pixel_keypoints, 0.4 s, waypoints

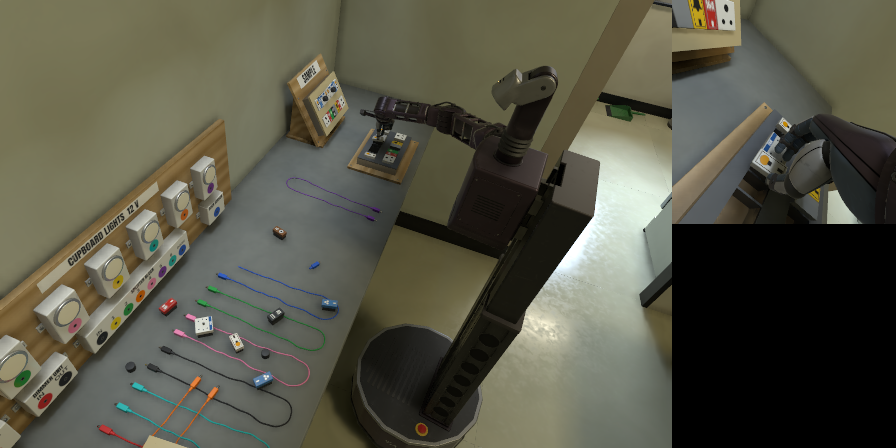R 180 -369 1753, -10 71 69, 33 -63 70, 24, tips 12 21 104, 21 58 105, 5 57 105, -9 35 48, -18 35 44. Base. Camera 1026, 10 -71 -70

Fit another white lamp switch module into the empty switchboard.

R547326499542367503544362496t500508500i499493500m500491500r500498508l501498507 B500500500
